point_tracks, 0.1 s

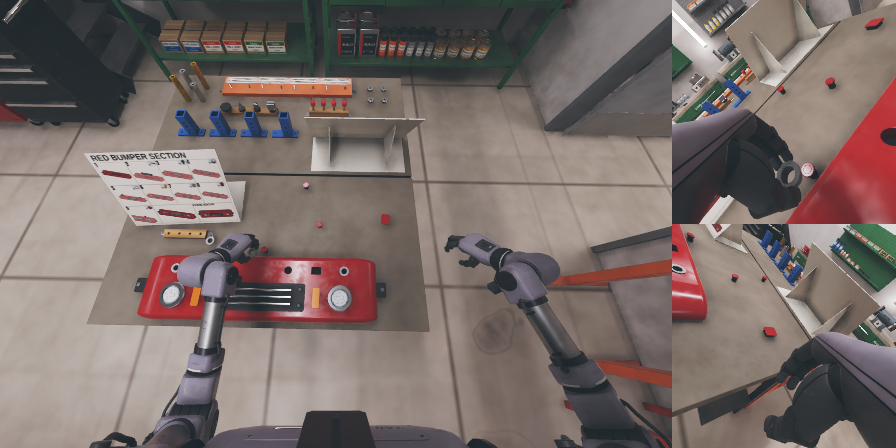R 391 102 747, -1 34 94, -57 -77 27, 40, tips 15 19 124, 23 74 126, 5 75 125, -11 40 66, -27 38 59. L -291 97 787, 0 34 94, -34 89 -31, 27, tips 14 -25 125, 22 -68 126, 5 -67 126, -11 -41 62, -27 -38 56. Base. Head 0 69. Camera 875, 0 -36 -93
0: (476.8, 245.2, 0.634)
1: (461.7, 261.9, 0.739)
2: (448.5, 246.9, 0.755)
3: (0.015, 0.019, 0.124)
4: (0.023, 0.074, 0.126)
5: (0.005, 0.075, 0.125)
6: (-0.011, 0.040, 0.066)
7: (-0.027, 0.038, 0.059)
10: (235.7, 242.2, 0.674)
11: (246.9, 257.7, 0.779)
12: (253.3, 244.9, 0.794)
13: (0.014, -0.025, 0.125)
14: (0.022, -0.068, 0.126)
15: (0.005, -0.067, 0.126)
16: (-0.011, -0.041, 0.062)
17: (-0.027, -0.038, 0.056)
base: (0.000, 0.000, 0.000)
head: (-0.001, 1.201)

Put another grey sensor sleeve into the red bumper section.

0: (476.7, 245.2, 0.634)
1: (461.6, 261.9, 0.739)
2: (448.4, 246.9, 0.755)
7: (-0.027, 0.038, 0.060)
10: (235.7, 242.2, 0.673)
11: (247.9, 255.6, 0.781)
12: (252.3, 246.8, 0.792)
13: (0.016, -0.029, 0.124)
14: (0.022, -0.066, 0.125)
15: (0.005, -0.066, 0.125)
17: (-0.027, -0.039, 0.056)
